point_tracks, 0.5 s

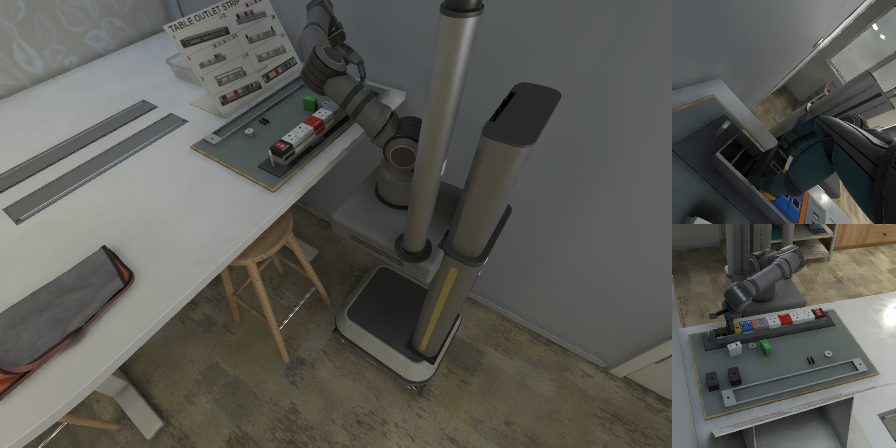R 55 -455 1046, 5 66 75, 81 42 -42, 40, tips 13 10 104, 18 62 105, 3 63 105. Base. Camera 1607, -6 -64 -77
0: (352.1, 40.1, 0.955)
1: (344.7, 78.4, 1.058)
2: (360.2, 82.9, 1.033)
3: (0.013, 0.010, 0.104)
4: (0.018, 0.062, 0.105)
5: (0.003, 0.063, 0.105)
base: (0.000, 0.000, 0.000)

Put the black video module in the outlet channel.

0: (352.1, 44.5, 0.965)
1: (346.6, 82.6, 1.064)
2: (358.1, 86.0, 1.046)
3: (0.014, 0.028, 0.101)
4: (0.018, 0.050, 0.103)
5: (0.003, 0.057, 0.104)
